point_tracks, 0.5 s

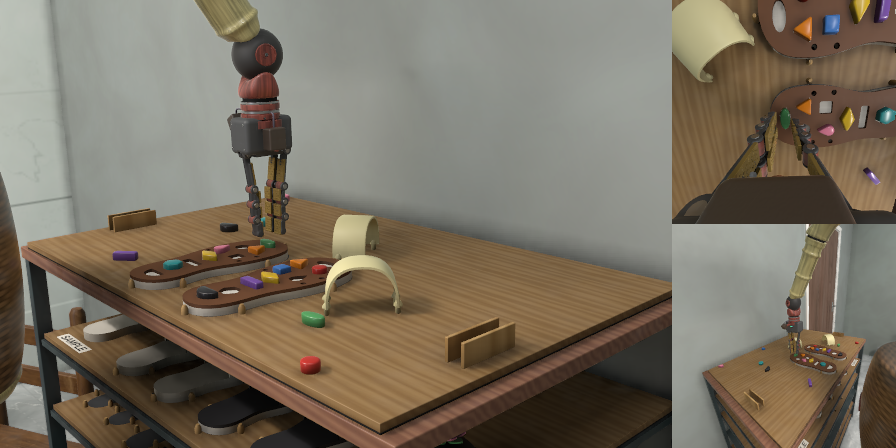R -117 -2 1305, 3 97 24, -77 18 -61, 23. Base. Camera 369, -3 -97 -24
0: (261.6, 151.1, 1.277)
1: (275.9, 219.6, 1.319)
2: (255.0, 224.1, 1.292)
base: (0.000, 0.000, 0.000)

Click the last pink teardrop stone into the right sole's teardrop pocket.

0: (265.3, 132.0, 1.382)
1: (282.5, 195.4, 1.425)
2: (257.0, 199.7, 1.401)
